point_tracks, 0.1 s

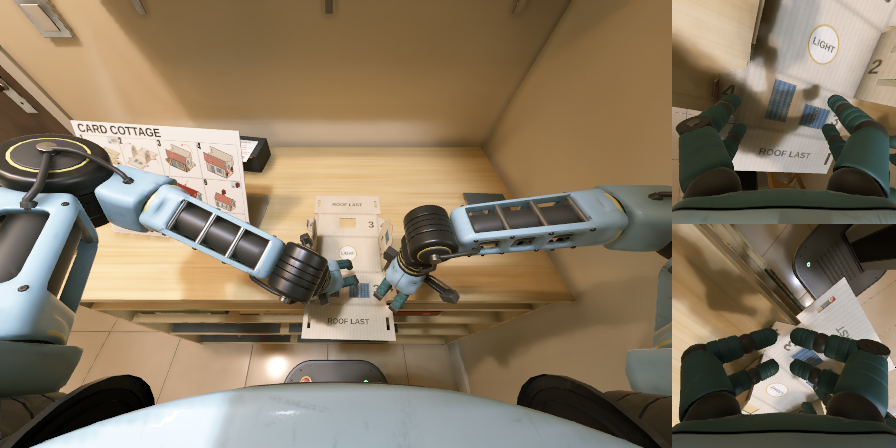R 139 148 507, 1 60 80, -68 59 -43, 10, tips 19 -13 109, 19 13 109, -19 13 109, -19 -13 109. L -12 137 524, 19 31 93, 93 -37 -6, 90, tips 19 53 131, 19 -53 131, -19 -53 131, -19 54 131. Base. Head 0 54. Camera 555, 0 -59 -81
0: (410.2, 264.5, 0.411)
1: (400.2, 283.6, 0.514)
2: (392.7, 293.1, 0.501)
3: (0.019, -0.013, 0.109)
4: (0.019, 0.013, 0.109)
5: (-0.019, 0.013, 0.109)
6: (-0.019, -0.013, 0.109)
10: (316.1, 276.8, 0.413)
11: (351.6, 273.0, 0.521)
12: (308.1, 289.6, 0.528)
13: (0.019, 0.053, 0.131)
14: (0.019, -0.053, 0.131)
15: (-0.019, -0.053, 0.131)
16: (-0.019, 0.054, 0.131)
base: (0.000, 0.000, 0.000)
head: (-0.001, 0.941)

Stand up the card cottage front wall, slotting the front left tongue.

0: (403.9, 262.0, 0.407)
1: (392.6, 280.0, 0.512)
2: (389.0, 292.0, 0.496)
5: (-0.019, 0.014, 0.110)
10: (308.2, 275.3, 0.411)
11: (350.4, 269.8, 0.512)
12: (312.3, 298.3, 0.517)
14: (0.019, -0.054, 0.131)
15: (-0.019, -0.054, 0.132)
